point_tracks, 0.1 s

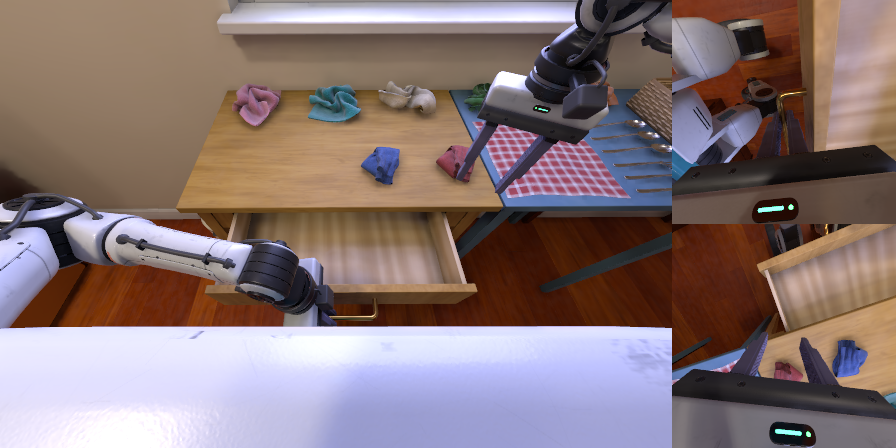R 275 -85 438, 0 53 85, -89 -39 24, 60. L -13 204 501, 27 55 79, 0 -82 57, 11. Base. Head 0 58. Camera 1272, 0 -53 -85
0: (525.1, 120.1, 0.336)
1: (503.5, 185.1, 0.428)
2: (459.4, 170.5, 0.448)
10: (308.6, 301.7, 0.407)
11: (329.0, 310.1, 0.510)
12: (328.7, 325.4, 0.492)
base: (0.000, 0.000, 0.000)
head: (-0.001, 1.013)

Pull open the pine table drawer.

0: (525.3, 120.1, 0.336)
1: (503.6, 185.2, 0.428)
2: (459.4, 170.5, 0.448)
10: (307.8, 306.5, 0.404)
11: (327.7, 317.3, 0.505)
12: (327.2, 330.7, 0.488)
